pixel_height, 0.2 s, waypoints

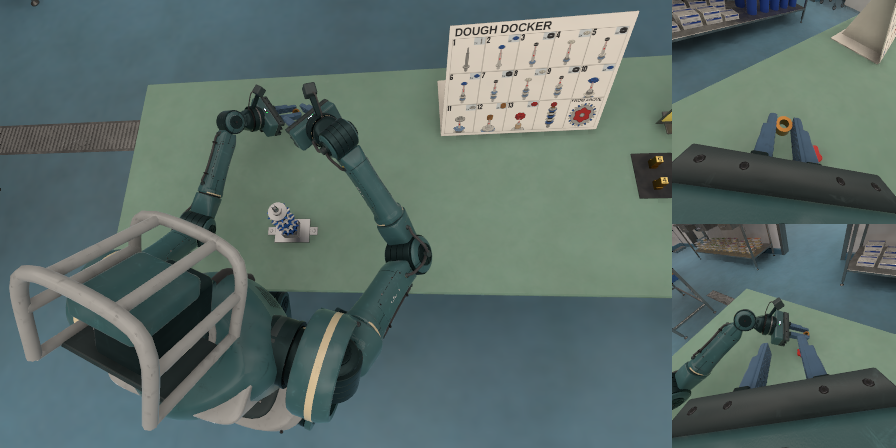R -197 796 529, -54 54 64, 77 1 64, 38. L -258 1017 685, 70 56 45, 53 2 -85, 20. Base. Camera 1074, -12 94 31, 99 13 0

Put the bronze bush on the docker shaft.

R295114276500501500500 L286123076499517500480 B500500500
